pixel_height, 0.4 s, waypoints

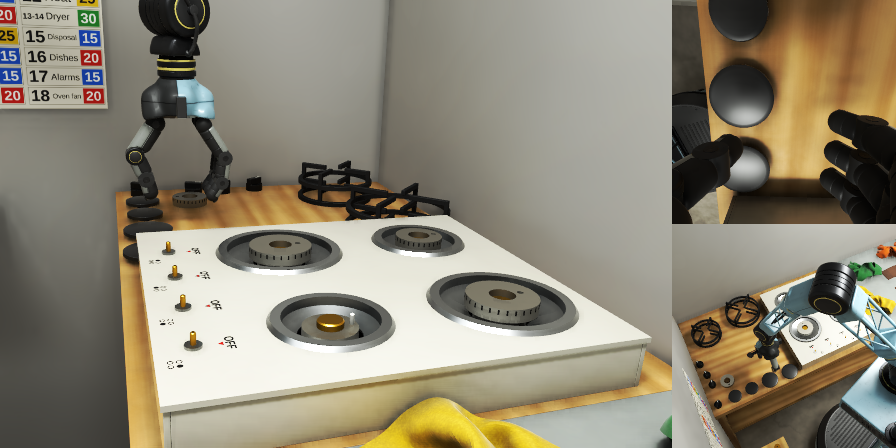R -246 270 1051, 1 100 0, 95 -1 31, 74, tips 0 -50 176, 30 47 178, 0 48 178, -30 47 178. Camera 365, 1 30 95, 100 -4 0

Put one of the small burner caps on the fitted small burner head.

R144191053500503500501t500499500i500500500m500499500r500500500
